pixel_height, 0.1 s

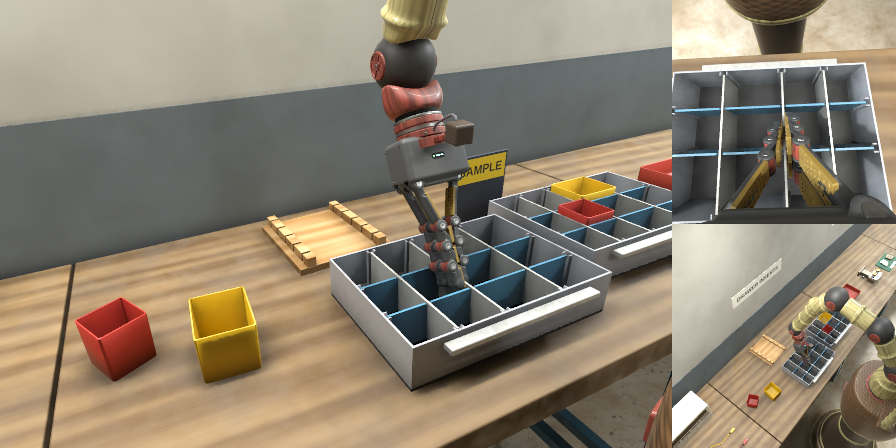R 138 311 491, 19 89 -41, -91 0 -42, 2. Camera 369, -2 43 90, 100 5 0

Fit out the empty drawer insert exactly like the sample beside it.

R452273055500500500515
